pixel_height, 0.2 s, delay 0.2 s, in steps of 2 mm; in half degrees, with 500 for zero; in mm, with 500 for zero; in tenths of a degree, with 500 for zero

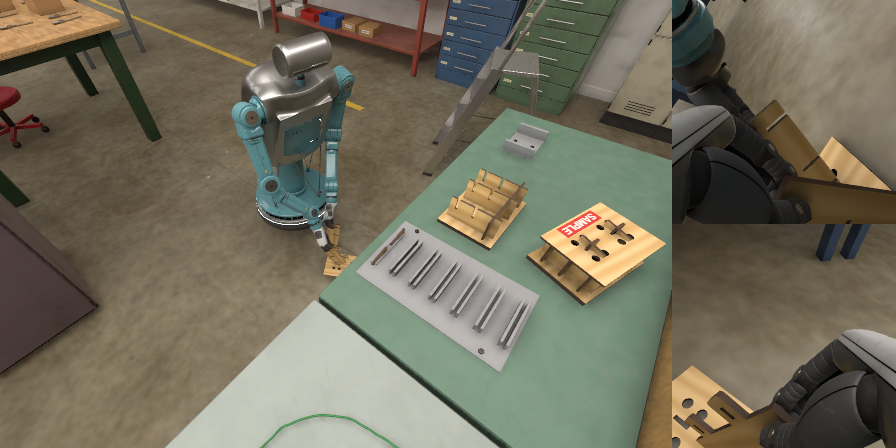R -65 1379 1081, 39 90 21, 1 22 -97, 1, tips 14 39 124, 20 55 125, 4 55 126. L -57 1363 1213, 20 98 -6, 28 1 96, 0, tips 16 -38 124, 22 -54 125, 4 -52 124. Base. Camera 1587, -2 74 67, 100 2 0

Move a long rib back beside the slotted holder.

R330245106500499503499t501521491i500487494m500493497 L328225111500500503501t503480491i499512495m501508496 B500500500
